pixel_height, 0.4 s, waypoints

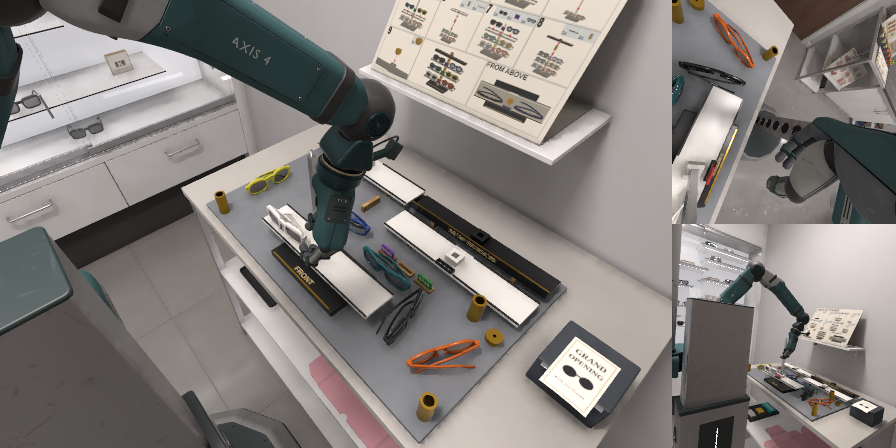R -56 469 433, -46 77 45, 0 50 -86, 21, tips 15 29 124, 21 65 125, 4 65 125. Base. Camera 712, -2 71 70, 100 3 0

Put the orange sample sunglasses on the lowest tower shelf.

R310236243500500500499t500500500i500500500m500500500 B385500501
